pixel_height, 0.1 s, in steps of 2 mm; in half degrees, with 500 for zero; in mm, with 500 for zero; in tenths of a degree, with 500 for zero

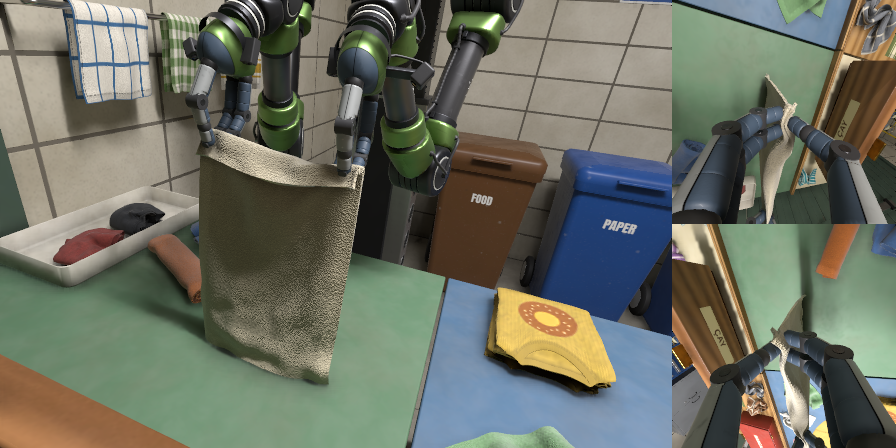R -159 129 530, -13 95 -27, 44 30 85, 1, tips 0 -11 146, 12 7 147, -12 7 147. L 25 131 460, -8 95 -29, -26 -30 -92, 3, tips 0 12 146, 12 -8 146, -12 -8 147. Base. Camera 1273, 4 43 90, 100 -8 0

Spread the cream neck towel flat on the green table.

R236144561506499497499t500514494i500490496m500490496 L357168560507501499497t500486494i500509496m500510496 B500500500
